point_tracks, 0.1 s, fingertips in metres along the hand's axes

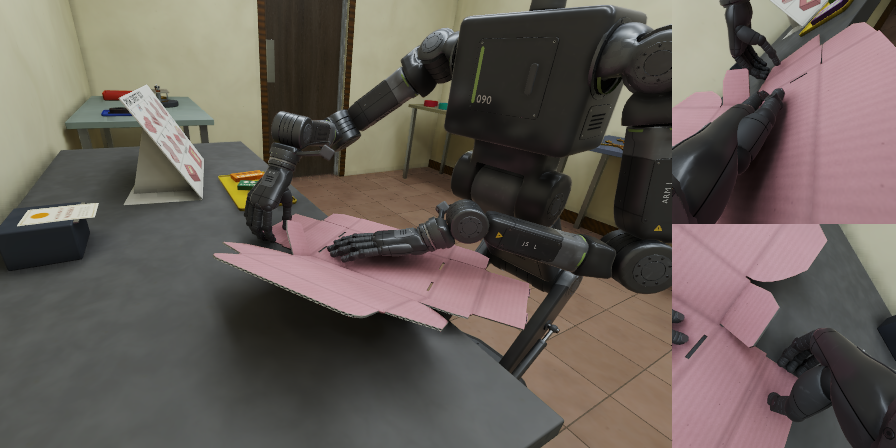R -129 15 752, 4 83 55, -53 48 -70, 37, tips 15 21 124, 21 73 126, 4 73 125, -12 73 122, -27 75 109. L 80 105 733, -38 81 44, 92 40 4, 30, tips 55 -104 74, 26 -145 95, 5 -153 102, -18 -144 98, -40 -123 85. Base. Camera 1143, 5 -90 -43
0: (269.4, 181.2, 0.685)
1: (285.1, 223.6, 0.771)
2: (268.6, 236.2, 0.732)
3 thumb: (0.015, 0.021, 0.124)
4 index: (0.021, 0.073, 0.126)
5 middle: (0.004, 0.073, 0.125)
6 ring: (-0.012, 0.073, 0.122)
7 little: (-0.027, 0.075, 0.109)
10: (397.2, 226.4, 0.680)
11: (382.3, 275.6, 0.734)
12: (361.5, 266.5, 0.732)
13 thumb: (0.055, -0.104, 0.074)
14 index: (0.026, -0.145, 0.095)
15 middle: (0.005, -0.153, 0.102)
16 ring: (-0.018, -0.144, 0.098)
17 little: (-0.040, -0.123, 0.085)
base: (0.000, 0.000, 0.000)

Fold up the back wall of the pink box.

0: (275.6, 179.1, 0.708)
1: (293.0, 221.4, 0.789)
2: (274.3, 232.2, 0.756)
4 index: (0.021, 0.073, 0.125)
6 ring: (-0.012, 0.072, 0.122)
7 little: (-0.027, 0.076, 0.110)
10: (396.1, 227.6, 0.681)
11: (381.8, 276.4, 0.735)
12: (362.5, 268.6, 0.734)
14 index: (0.026, -0.143, 0.097)
15 middle: (0.004, -0.146, 0.109)
16 ring: (-0.017, -0.144, 0.098)
17 little: (-0.041, -0.123, 0.085)
